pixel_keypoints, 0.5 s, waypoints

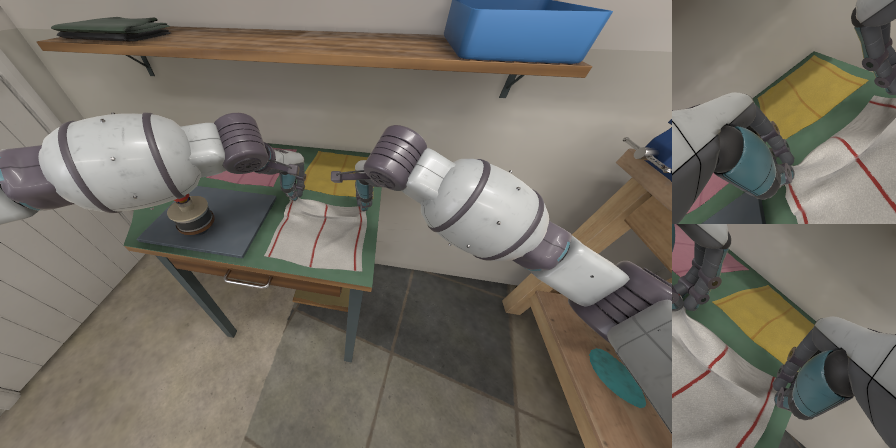R 75 -56 654, 0 64 77, -2 -77 64, 0, tips 20 51 153, 30 68 155, 6 65 154. L -116 -85 680, 2 64 77, -29 74 -61, 0, tips 23 -52 151, 30 -70 154, 6 -65 152. Base. Head 2 46. Camera 1239, 0 -70 -72

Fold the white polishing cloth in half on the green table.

R529414524526474511524462524t501489501i500508500m500510501 L451399500t502479490i499518492m500503498 B500500500
